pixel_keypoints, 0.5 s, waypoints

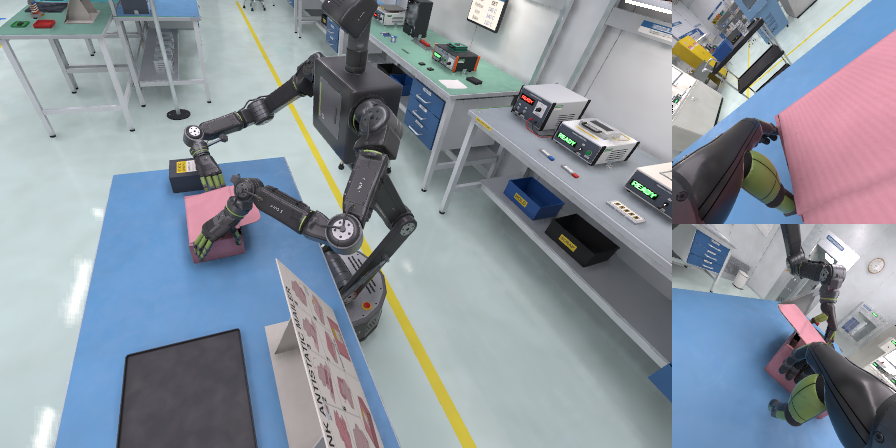R -426 -117 1286, 12 89 44, 55 31 -78, 39, tips 15 19 124, 21 75 125, 5 72 125, -12 73 122, -29 80 109. L -350 67 1061, -6 74 67, 91 -24 35, 96, tips 13 6 123, 20 -108 123, 4 -106 125, -13 -106 122, -28 -103 103. Base. Camera 855, 8 -73 -67

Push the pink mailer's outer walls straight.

R371407491377450496383457490t500500500m498507500r499509500l502497500 L381485506404522506368537505t506503500i505501500m500501500r500500500l500499499 B500500500
